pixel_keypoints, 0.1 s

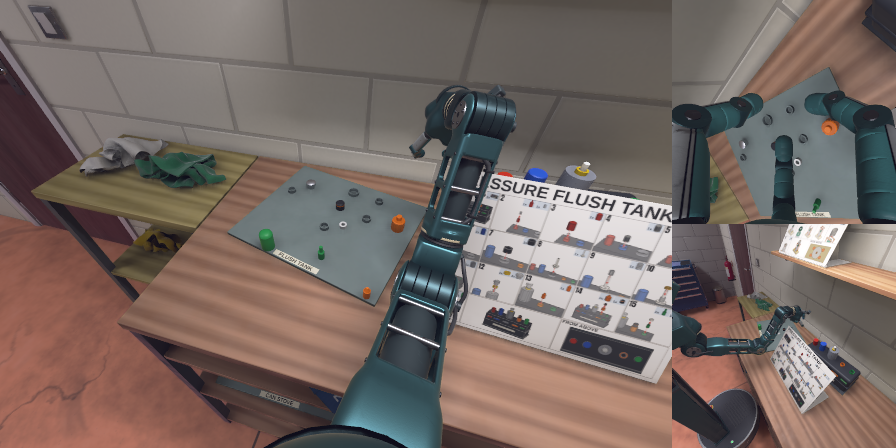R 214 -171 652, 4 18 98, -4 98 -18, 45, tips 0 -31 153, 26 15 152, -27 16 152. Base. Camera 569, 0 -71 -70

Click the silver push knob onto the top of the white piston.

R585347547569365539572409539t500500500i500500500m500500500 B500500500
